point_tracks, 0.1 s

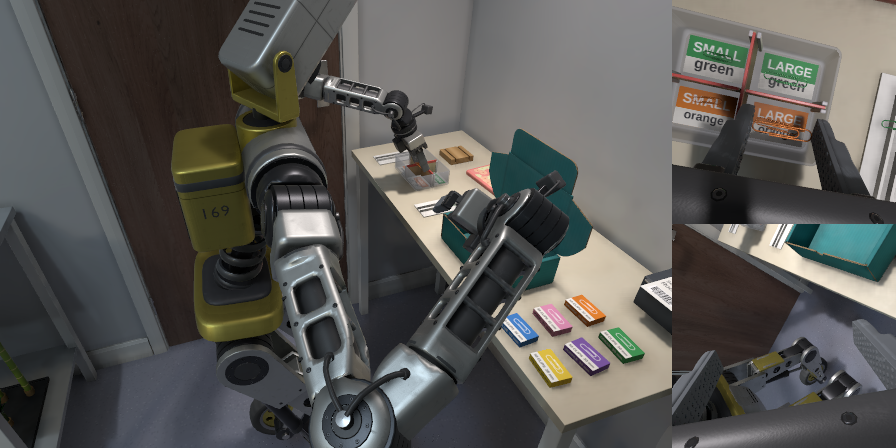R 212 8 727, -3 4 100, 81 58 0, 110. L 248 -180 1362, 44 65 62, 31 54 -78, 49. Base. Camera 720, -4 -82 -58
0: (499.5, 225.1, 0.607)
1: (436.5, 203.7, 0.727)
2: (503.9, 252.3, 0.727)
10: (405.6, 130.1, 1.287)
11: (425.0, 167.1, 1.335)
12: (414.4, 156.7, 1.389)
base: (0.000, 0.000, 0.000)

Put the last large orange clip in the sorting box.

0: (499.6, 225.0, 0.607)
1: (436.6, 203.7, 0.727)
2: (504.0, 252.3, 0.727)
10: (405.0, 137.5, 1.299)
11: (423.9, 173.6, 1.348)
12: (414.0, 163.6, 1.399)
